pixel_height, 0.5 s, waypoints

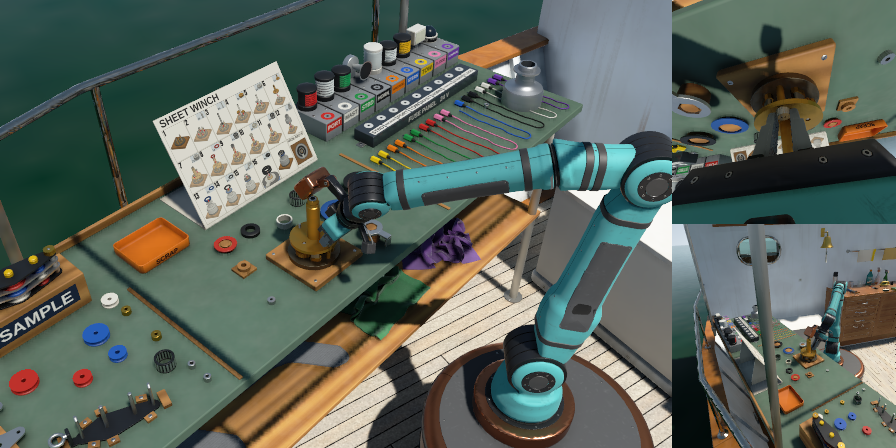R -20 1079 1239, -38 85 36, -68 0 -73, 17. Base. Camera 1168, 0 64 77, 100 0 0

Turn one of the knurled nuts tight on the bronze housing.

R327238088500605500483 B500500500
